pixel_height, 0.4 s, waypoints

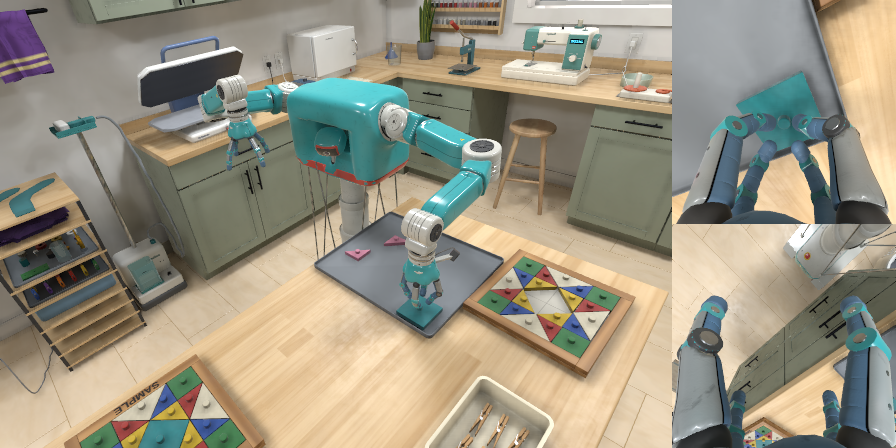R -323 490 1134, 0 100 0, 72 0 -69, 126, tips 0 -73 123, 72 0 123, 0 72 123, -72 0 123. L 141 711 697, 0 100 0, 89 0 -45, 26, tips 0 20 123, 19 0 123, 0 -19 123, -20 0 123. Base. Camera 766, -5 56 83, 100 10 0

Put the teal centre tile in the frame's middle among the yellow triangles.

R248157276 L419304030500500500488t500494500i495500500m500505500r505500500 B500500500
